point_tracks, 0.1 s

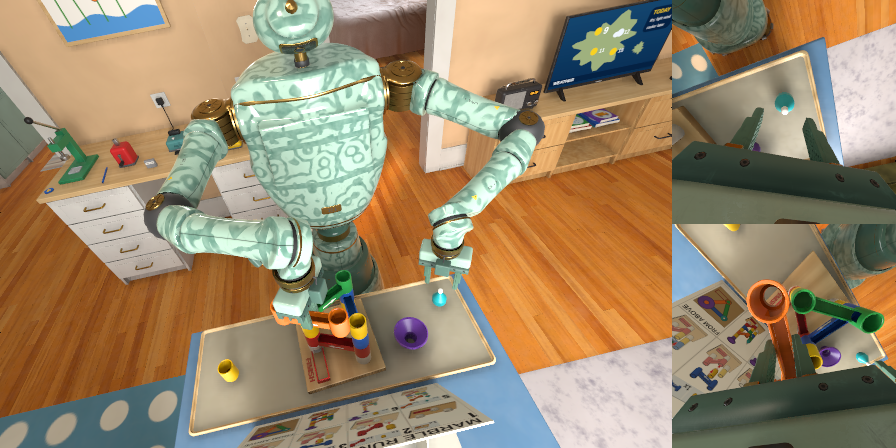R -51 179 644, 13 72 68, 29 -68 67, 23. L 265 142 834, 13 71 69, 92 17 -35, 56. Base. Camera 814, -13 -71 -69
0: (296.0, 277.4, 0.563)
1: (304.9, 325.1, 0.630)
2: (312.4, 305.9, 0.658)
10: (445.0, 248.3, 0.751)
11: (456.2, 283.2, 0.821)
12: (425.1, 276.3, 0.847)
base: (0.000, 0.000, 0.000)

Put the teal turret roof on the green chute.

0: (297.4, 277.0, 0.565)
1: (308.1, 319.3, 0.639)
2: (311.6, 310.4, 0.653)
10: (444.8, 250.6, 0.756)
11: (456.0, 285.1, 0.826)
12: (425.0, 278.2, 0.852)
